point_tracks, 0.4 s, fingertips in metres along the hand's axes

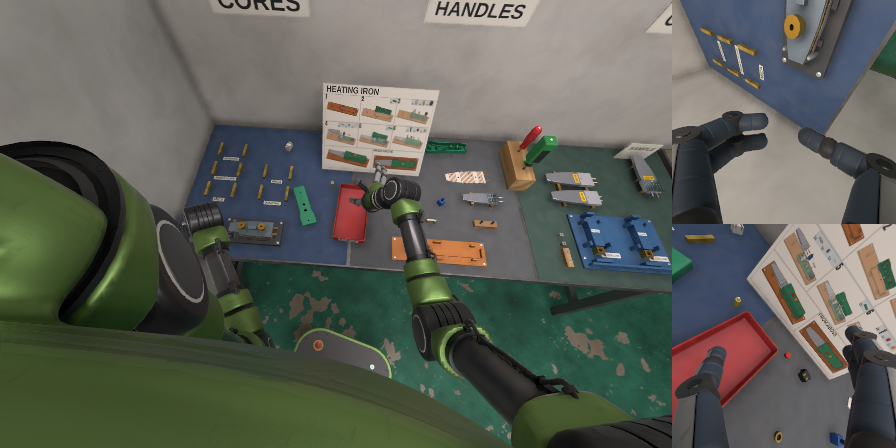R 101 -134 956, -11 -47 88, 61 -73 -31, 126, tips 0 -75 146, 12 74 147, -12 74 147. L -398 16 888, -37 -19 91, -8 98 17, 28, tips 0 22 127, 12 -23 129, -12 -23 129. Base. Head 20 63. Camera 945, 0 -45 -89
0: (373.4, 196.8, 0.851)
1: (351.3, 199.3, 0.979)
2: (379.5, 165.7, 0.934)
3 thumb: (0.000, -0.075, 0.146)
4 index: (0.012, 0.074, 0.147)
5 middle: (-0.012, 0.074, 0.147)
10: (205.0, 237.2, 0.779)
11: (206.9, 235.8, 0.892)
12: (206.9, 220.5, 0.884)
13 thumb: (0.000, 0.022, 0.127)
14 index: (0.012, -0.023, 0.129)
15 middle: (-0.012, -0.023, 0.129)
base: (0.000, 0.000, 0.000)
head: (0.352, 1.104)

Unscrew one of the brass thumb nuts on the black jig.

0: (373.4, 196.8, 0.851)
1: (351.3, 199.3, 0.979)
2: (379.5, 165.8, 0.934)
10: (216.2, 226.9, 0.795)
11: (216.4, 228.7, 0.908)
12: (228.5, 217.0, 0.914)
13 thumb: (0.000, 0.025, 0.129)
14 index: (0.012, -0.024, 0.130)
15 middle: (-0.012, -0.024, 0.130)
